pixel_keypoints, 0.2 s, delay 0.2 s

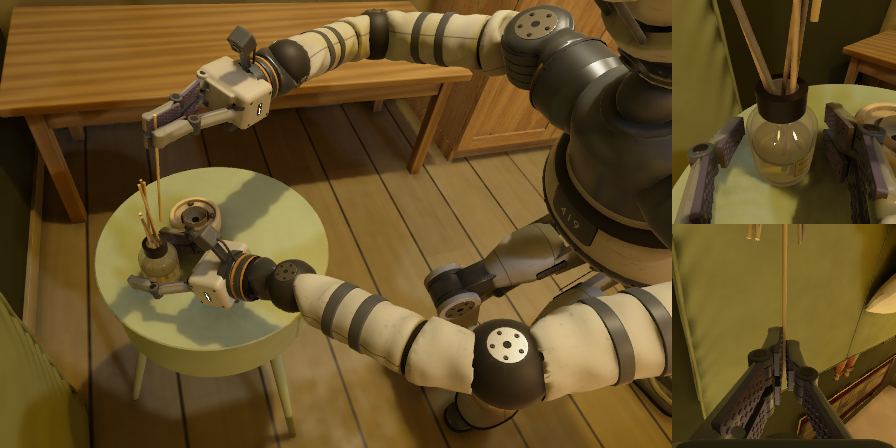R -198 -105 525, -55 54 -63, 80 56 -21, 2. L -267 55 692, -92 -11 38, 35 -68 64, 74. Camera 1182, 14 -64 -76

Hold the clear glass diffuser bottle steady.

R391327514314381515325393517 L387572500335530487308579514
